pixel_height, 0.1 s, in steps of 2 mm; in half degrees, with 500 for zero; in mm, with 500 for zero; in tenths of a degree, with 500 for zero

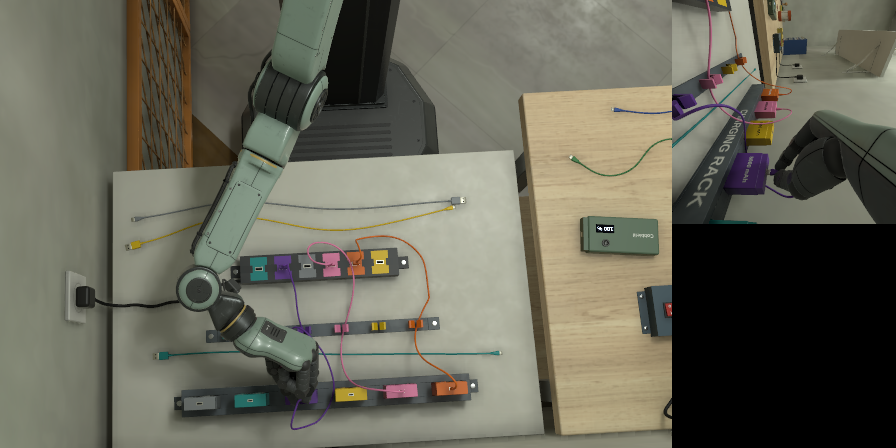R -58 1296 -37, 15 58 -80, 97 -26 0, 0, tips 18 48 148, 24 65 151, 8 54 75, -13 52 68. Base. Camera 2269, 0 98 20, 100 0 0

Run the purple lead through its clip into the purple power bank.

R298395485500500498501t503519493i502479491m500500501r500500500 B500500500
